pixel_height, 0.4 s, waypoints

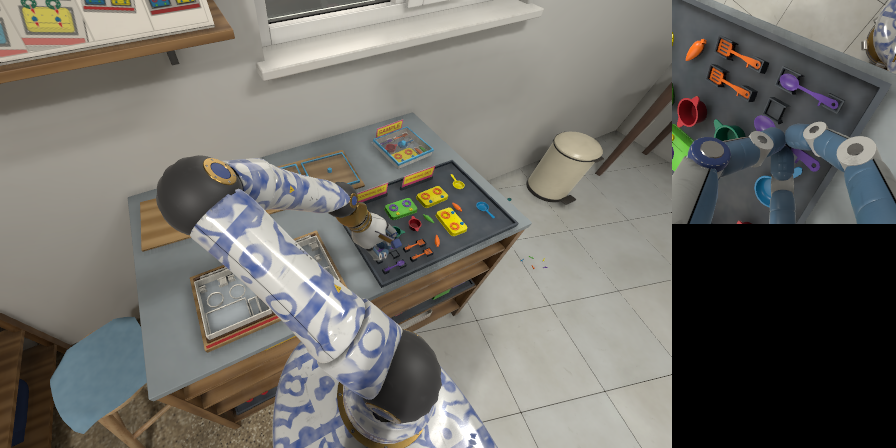R 129 711 467, 48 87 10, -83 49 -28, 3, tips 0 -8 145, 9 4 146, -10 4 146. Base. Camera 781, 0 79 61, 100 0 0

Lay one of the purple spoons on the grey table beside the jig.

R326254082515498514497t500501500i496499498m505500498 B500500500
